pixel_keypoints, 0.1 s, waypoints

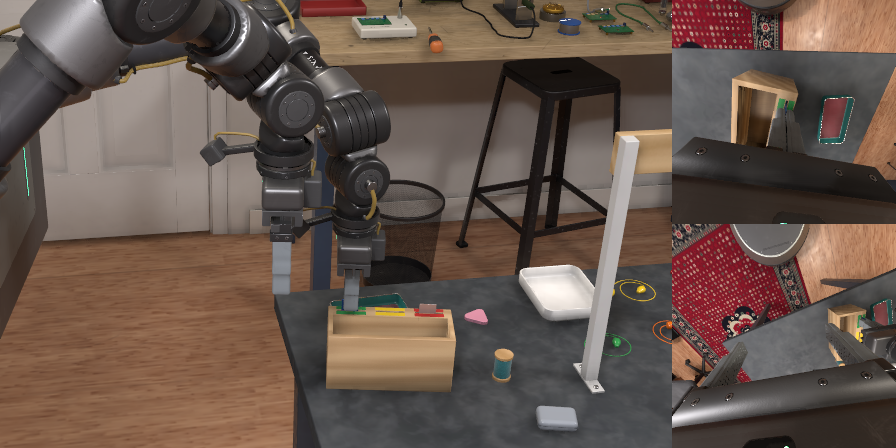R -65 42 1362, -4 89 46, -3 -46 89, 110. L 22 113 1657, -4 88 47, 0 -47 88, 0. Camera 982, 4 -88 -47

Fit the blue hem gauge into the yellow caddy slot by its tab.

R447418500445592500447514500 L518469488515571490515584487
